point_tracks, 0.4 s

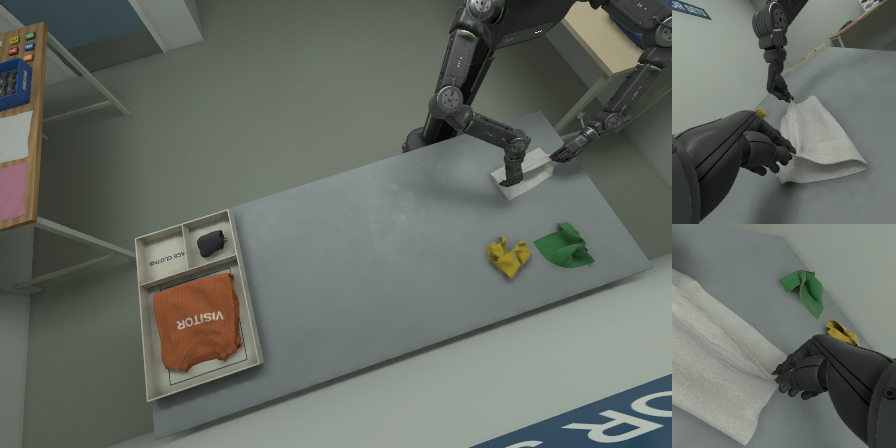R 695 -177 1231, -1 21 98, 45 88 -18, 0, tips 13 44 103, 20 44 106, 3 36 104, -10 39 102, -23 40 92. L 903 -279 1253, -29 44 85, 74 -46 49, 0, tips 12 -44 103, 19 -46 107, 3 -42 107, -11 -39 102, -23 -40 92. Base. Camera 1187, -7 -35 -93
0: (523.8, 168.3, 1.114)
1: (504.3, 177.6, 1.233)
2: (507.0, 181.7, 1.229)
3: (0.013, 0.044, 0.103)
4: (0.020, 0.044, 0.106)
5: (0.003, 0.036, 0.104)
6: (-0.010, 0.039, 0.102)
7: (-0.023, 0.040, 0.092)
10: (581.3, 135.8, 1.150)
11: (553.8, 154.8, 1.257)
12: (551.9, 156.5, 1.248)
13: (0.012, -0.044, 0.103)
14: (0.019, -0.046, 0.107)
15: (0.003, -0.042, 0.107)
16: (-0.011, -0.039, 0.102)
17: (-0.023, -0.040, 0.092)
base: (0.000, 0.000, 0.000)

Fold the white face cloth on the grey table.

0: (526.7, 179.6, 1.118)
1: (506.1, 186.1, 1.238)
2: (508.6, 190.3, 1.236)
3: (0.020, 0.080, 0.075)
4: (0.014, 0.016, 0.090)
5: (0.005, 0.027, 0.098)
10: (584.9, 147.3, 1.155)
11: (555.4, 163.3, 1.263)
12: (553.6, 165.1, 1.254)
13: (0.020, -0.081, 0.075)
14: (0.014, -0.016, 0.090)
15: (0.005, -0.026, 0.097)
16: (-0.010, -0.039, 0.102)
